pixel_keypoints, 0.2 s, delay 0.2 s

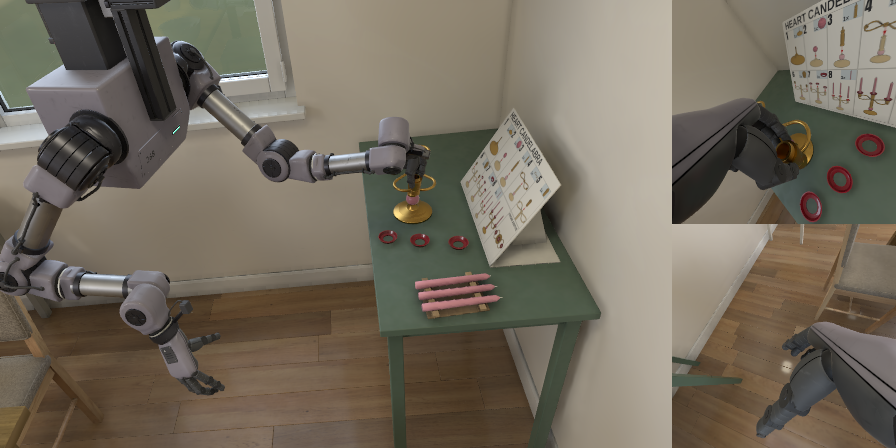R -277 319 1197, 55 27 79, 10 92 -38, 96, tips 15 -12 123, 26 105 124, 5 106 125, -16 106 122, -40 102 103. L 220 -125 1442, 9 78 62, -47 59 -66, 28, tips 15 -24 124, 22 -68 125, 5 -67 125, -11 -40 62, -27 -38 57. Base. Camera 1033, -10 -78 -62

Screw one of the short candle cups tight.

R339699500t500500500i500500500r500500500 L578376500573436507582428493t503466487i499518494m500518492r500499496l500500497 B500500500
